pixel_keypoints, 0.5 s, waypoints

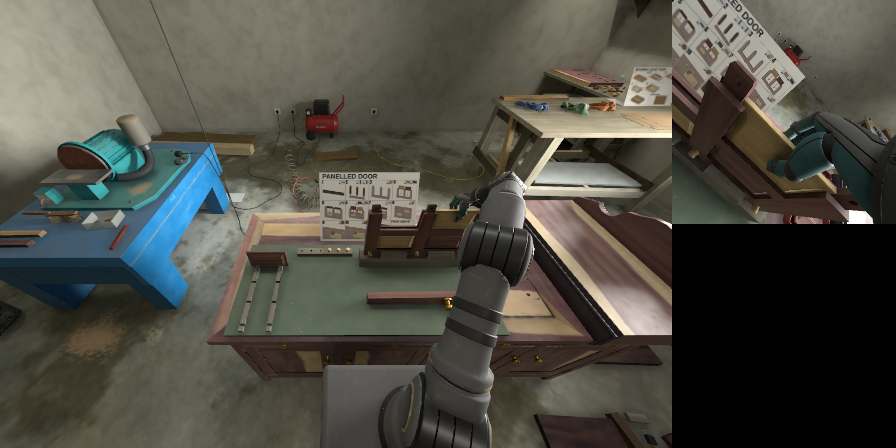R 399 -25 785, -3 73 68, -3 -68 73, 15, tips 13 26 104, 19 54 104, 3 54 103. Base. Head 0 45. Camera 806, 0 -71 -71

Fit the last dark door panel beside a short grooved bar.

R646437370632496373624480393t499492500i501507501m502507502 B500500500
